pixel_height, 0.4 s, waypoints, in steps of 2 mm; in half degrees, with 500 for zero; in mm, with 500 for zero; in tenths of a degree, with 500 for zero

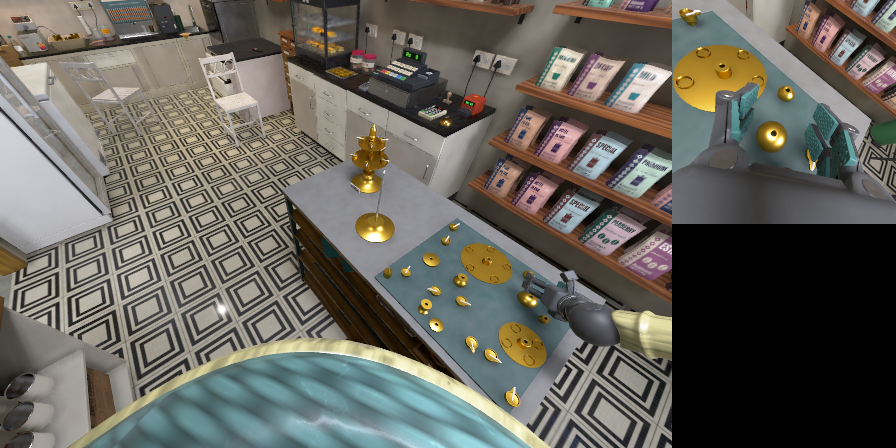R 623 687 372, 30 62 73, 93 0 -38, 72. Base. Camera 1647, 0 74 67, 100 0 0

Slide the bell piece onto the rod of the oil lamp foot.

R531294449500500500500 B500500500
